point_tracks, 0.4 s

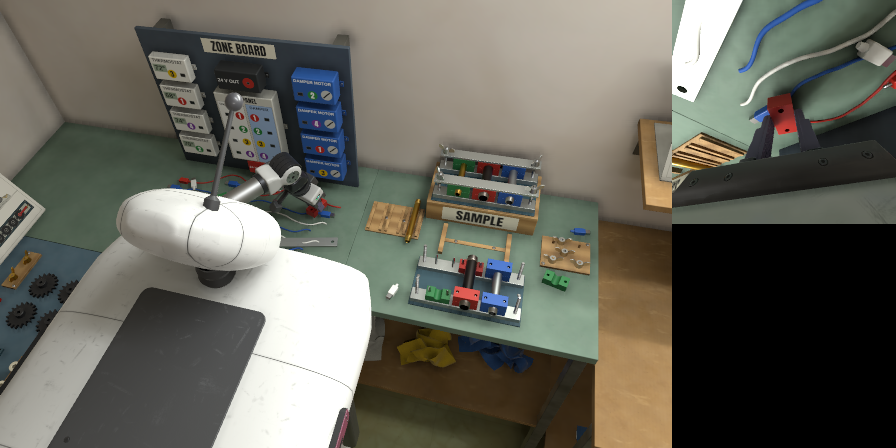R -60 -56 1551, 29 37 88, -79 -43 44, 30. Base. Camera 2034, -8 -64 -76
0: (298.8, 185.5, 1.445)
1: (320.5, 207.1, 1.540)
2: (307.1, 199.9, 1.562)
base: (0.000, 0.000, 0.000)

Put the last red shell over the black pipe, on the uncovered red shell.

0: (311.8, 173.2, 1.382)
1: (329.5, 196.4, 1.481)
2: (324.4, 192.9, 1.490)
